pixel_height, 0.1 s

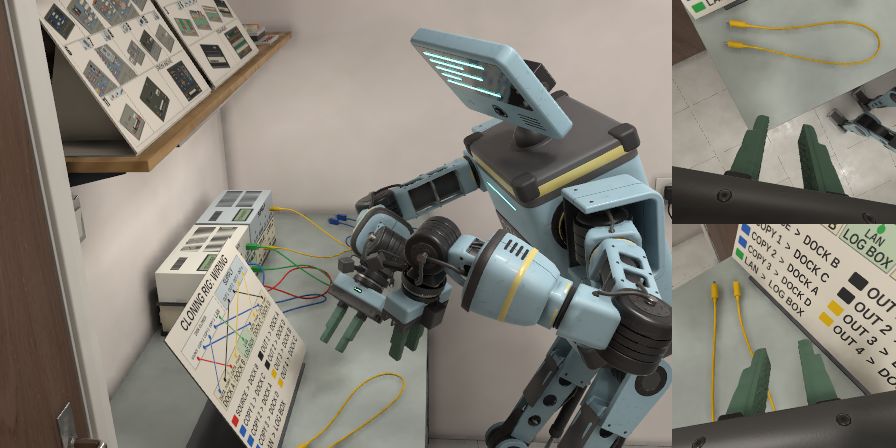R -41 773 1322, -55 71 -43, -75 -21 62, 28. L 79 677 1130, -21 96 21, 71 0 71, 29. Base. Camera 900, -2 37 93, 100 5 0

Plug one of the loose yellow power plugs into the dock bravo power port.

R333340128 L403346224 B500502500
